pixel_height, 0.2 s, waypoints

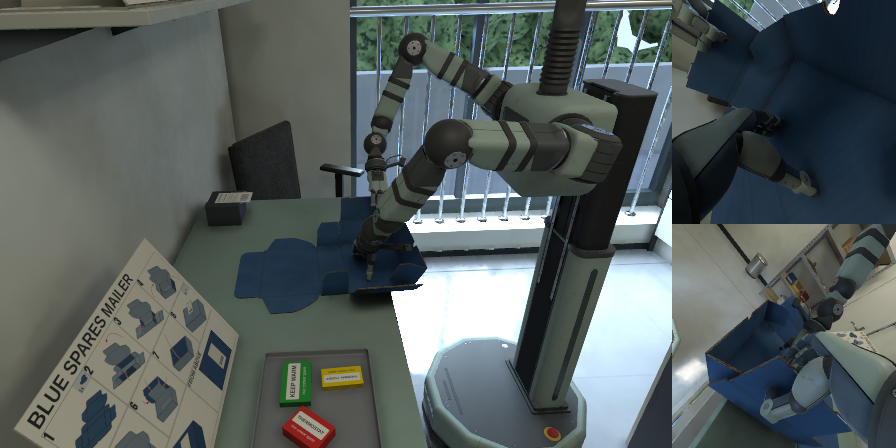R 118 580 1129, -1 99 -15, 0 -15 -99, 32, tips 13 9 91, 13 70 91, 5 37 63, -8 34 56. L 65 681 991, -10 99 2, 12 3 -99, 81, tips 13 11 103, 18 -89 104, 4 -90 105, -11 -90 102. Base. Camera 693, -1 48 88, 100 2 0

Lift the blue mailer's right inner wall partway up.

R381214112504500500499t500501500i500500499m500500500r501500500 L365271000497500498500t501497501i500500500m498496501r500500500
